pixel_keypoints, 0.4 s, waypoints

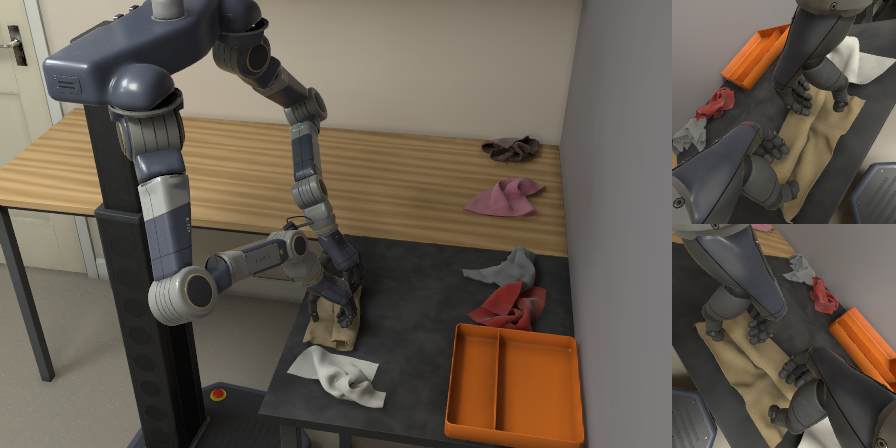R -17 207 1710, -12 83 55, 97 -1 23, 40, tips 15 19 124, 21 74 125, 5 73 125, -13 75 122, -28 77 109. L -2 149 1804, -11 82 56, -80 -41 44, 40, tips 15 -20 124, 21 -75 125, 4 -74 125, -12 -75 122, -28 -77 109. Base. Camera 1129, -1 -84 -54

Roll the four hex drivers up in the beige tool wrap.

R498573500478637500505635501t500500500i500500500m500503501r500500500l500500500 L504532501487583501509601499t500500500i500501500m500500500r500500500l500500500 B500500500
